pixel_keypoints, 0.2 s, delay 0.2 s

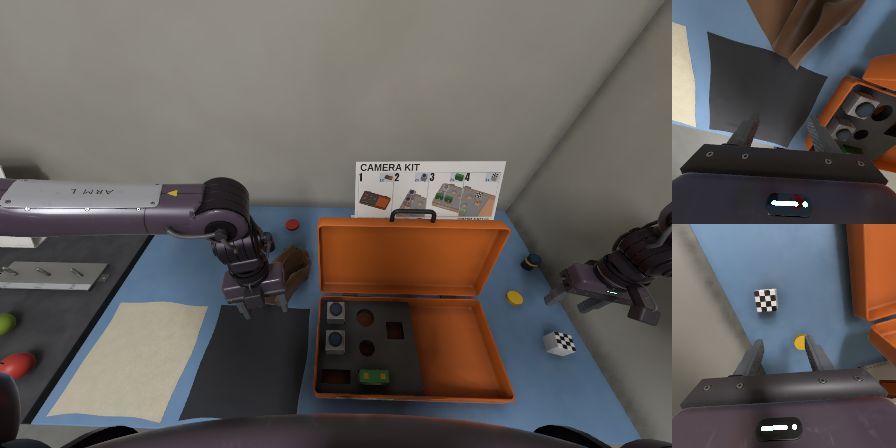R 528 182 555, 0 66 75, -97 -19 17, 58. L -155 189 540, 3 77 64, 98 -15 13, 70. Base. Head 0 49. Camera 661, 0 -66 -75

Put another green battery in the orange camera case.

R773578501 L403531595434574591401587587 B500500500 E500500
